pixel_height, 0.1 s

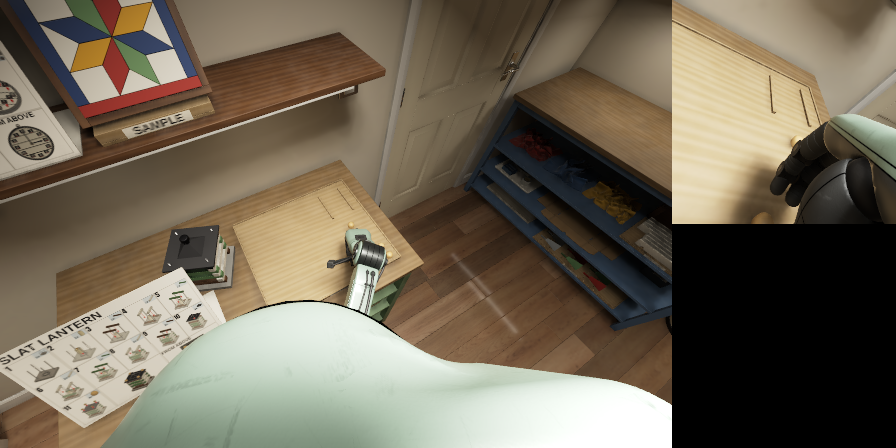R 56 864 443, -1 100 0, -5 0 100, 30, tips 19 32 149, 30 80 150, 8 81 150, -13 48 79. Base. Camera 936, 0 83 55, 100 0 0

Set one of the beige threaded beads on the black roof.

R353256063500501499501t500500500i500500500m500500500r500500500 B500500500
